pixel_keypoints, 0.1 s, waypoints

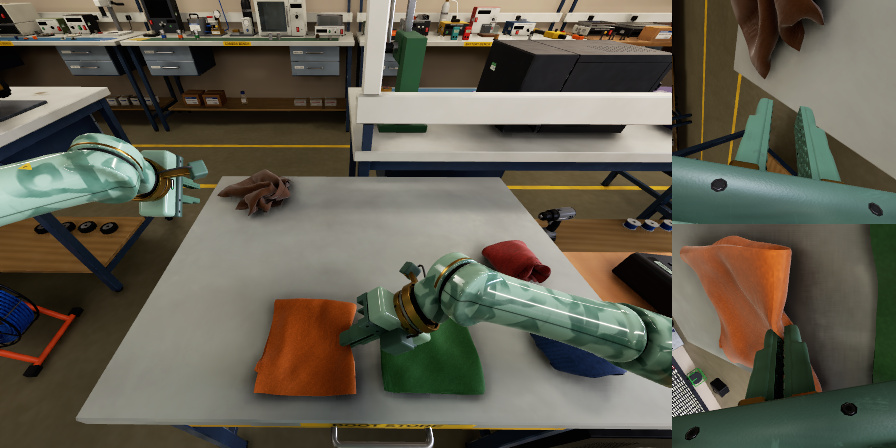R 22 195 435, -67 54 50, 74 51 44, 3. L -307 -66 549, 0 3 100, 0 100 -3, 20. Base. Head 0 43. Camera 1269, 0 -73 -68

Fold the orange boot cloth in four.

R568630499508668502516672497 L317437500 B500500500
